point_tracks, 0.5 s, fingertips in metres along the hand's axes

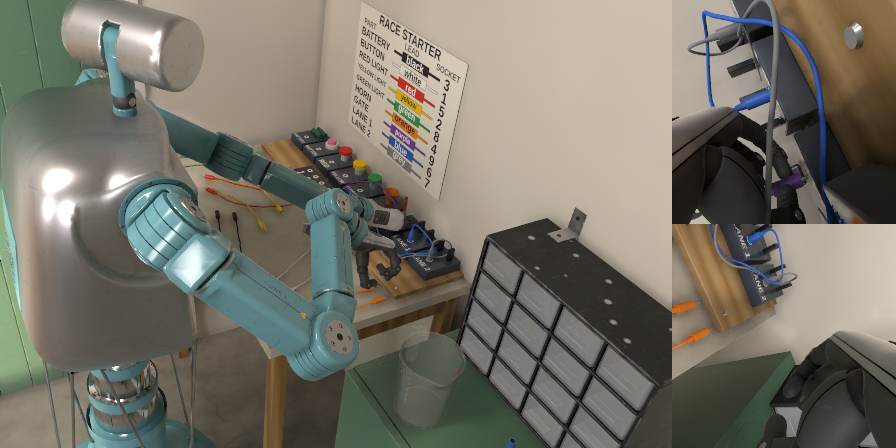R 95 126 1331, 18 95 26, 79 -30 54, 12, tips 18 28 107, 17 66 108, 6 44 75. L 153 -20 1674, 27 -14 95, -94 -25 23, 0, tips 16 -35 106, 21 -56 109, 6 -45 63. Base. Camera 994, 9 -81 -58
0: (371.9, 229.2, 1.300)
1: (375.5, 287.0, 1.322)
2: (387.0, 281.7, 1.339)
3 thumb: (0.018, 0.028, 0.107)
4 index: (0.017, 0.066, 0.108)
5 middle: (0.006, 0.044, 0.075)
10: (384.7, 221.5, 1.560)
11: (390.1, 214.2, 1.677)
12: (397.7, 216.1, 1.672)
13 thumb: (0.016, -0.035, 0.106)
14 index: (0.021, -0.056, 0.109)
15 middle: (0.006, -0.045, 0.063)
base: (0.000, 0.000, 0.000)

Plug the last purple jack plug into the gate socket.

0: (372.0, 229.2, 1.300)
1: (375.6, 287.0, 1.323)
2: (387.1, 281.7, 1.340)
3 thumb: (0.017, 0.027, 0.106)
10: (384.5, 220.5, 1.560)
11: (389.9, 213.4, 1.677)
12: (397.3, 215.2, 1.672)
13 thumb: (0.019, -0.042, 0.103)
14 index: (0.020, -0.051, 0.104)
15 middle: (0.006, -0.044, 0.067)
